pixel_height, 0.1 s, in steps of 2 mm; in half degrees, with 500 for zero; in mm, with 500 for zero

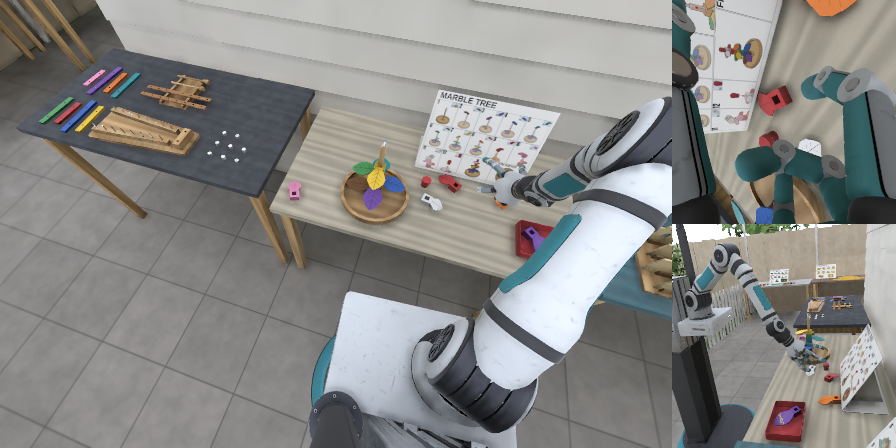R 544 778 566, 6 80 60, -76 43 -49, 93, tips 0 -107 139, 35 -11 147, -12 -17 93, -22 29 147, -97 -32 140. Camera 1649, 0 88 48, 100 0 0

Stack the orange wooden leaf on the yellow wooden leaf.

R502188424512495496501t500500500i501500500m500500500r499501500l500500500
